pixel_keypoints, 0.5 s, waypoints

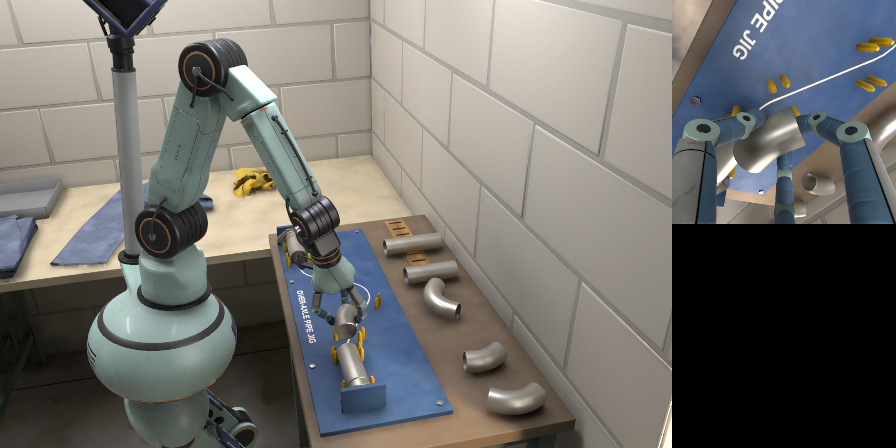R 19 194 1317, 24 81 54, 90 -39 20, 39, tips 0 -31 146, 16 9 143, -28 17 147. Base. Camera 861, -4 -89 -46

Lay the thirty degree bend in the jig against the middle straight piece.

R496573505499643504517631503t500509497i500500500m509489496
